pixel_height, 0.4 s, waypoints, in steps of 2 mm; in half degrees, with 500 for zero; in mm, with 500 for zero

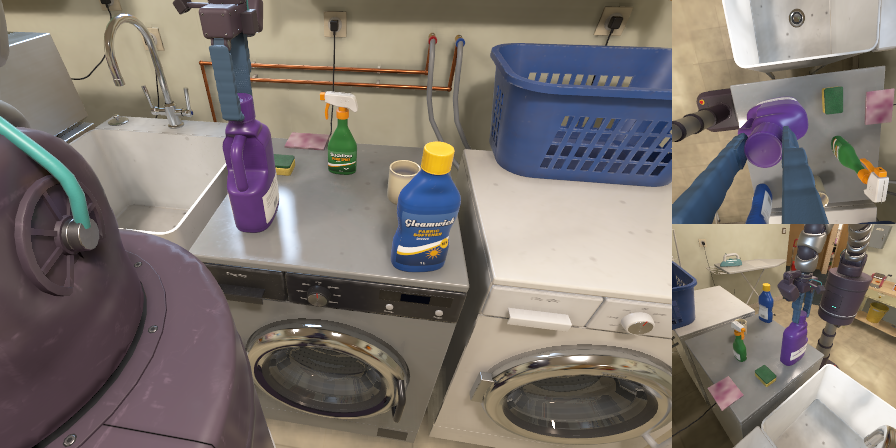R -193 284 730, -1 100 -1, 11 1 99, 56. Camera 1397, 0 64 77, 100 1 0

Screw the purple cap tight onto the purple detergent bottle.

R251108553500568499491
